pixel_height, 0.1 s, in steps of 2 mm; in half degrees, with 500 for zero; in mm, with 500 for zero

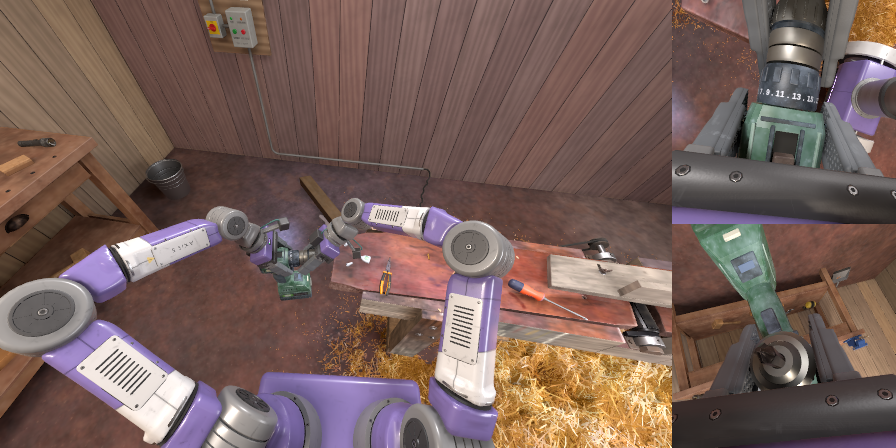R -94 669 382, -69 68 -26, 13 -23 -96, 46. L -142 654 382, 45 89 9, 12 4 -99, 65. Camera 1676, 0 79 62, 100 0 0

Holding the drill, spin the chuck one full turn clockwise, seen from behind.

R303260503543501505490 L286259514495499498490
